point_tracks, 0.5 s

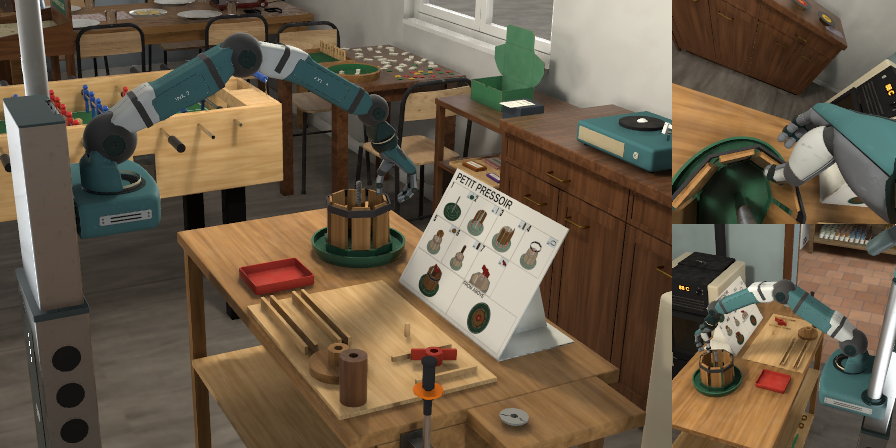R 137 -78 2556, -29 84 47, 96 24 16, 40, tips 15 19 125, 21 75 125, 4 74 125. Base. Camera 1882, 0 -93 -37
0: (404.9, 150.3, 2.500)
1: (378.2, 189.0, 2.551)
2: (401.1, 194.9, 2.561)
3: (0.015, 0.019, 0.125)
4: (0.021, 0.075, 0.125)
5: (0.004, 0.074, 0.125)
base: (0.000, 0.000, 0.000)

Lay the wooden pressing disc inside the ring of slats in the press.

0: (405.2, 139.8, 2.489)
1: (378.5, 179.0, 2.541)
2: (401.4, 184.9, 2.550)
